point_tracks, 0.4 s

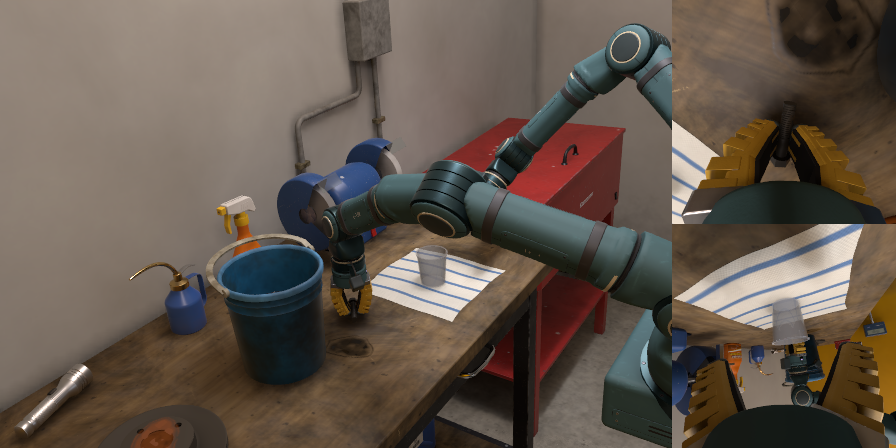R 290 -5 1495, -61 78 -12, 54 30 -79, 81. L 36 172 1371, 11 90 42, -99 11 3, 11. Camera 758, -11 -90 -41
0: (494.1, 180.0, 1.510)
1: (448.1, 214.5, 1.535)
2: (479.0, 227.7, 1.455)
10: (346.5, 255.0, 1.321)
11: (344.9, 306.8, 1.371)
12: (359.6, 305.3, 1.371)

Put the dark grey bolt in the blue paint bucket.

0: (494.1, 180.0, 1.510)
1: (448.2, 214.5, 1.535)
2: (479.0, 227.7, 1.456)
10: (345.6, 246.7, 1.313)
11: (344.5, 299.1, 1.363)
12: (358.3, 297.7, 1.363)
